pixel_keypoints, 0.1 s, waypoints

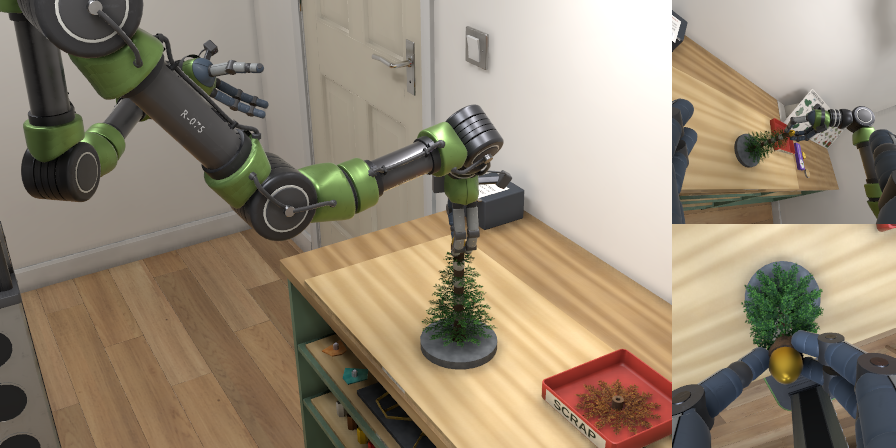R 213 31 1549, 6 89 46, 13 45 -88, 17, tips 0 -18 145, 12 14 146, -12 18 147. L -149 -256 1708, 98 21 -6, 3 -38 -92, 126, tips 0 75 145, 12 -74 147, -12 -74 147. Base. Camera 1005, -6 -88 -48

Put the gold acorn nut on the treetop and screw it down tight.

R621431499624521495617529506t500507497i500494498m500492498 L361279500419267500423326500 B500500500
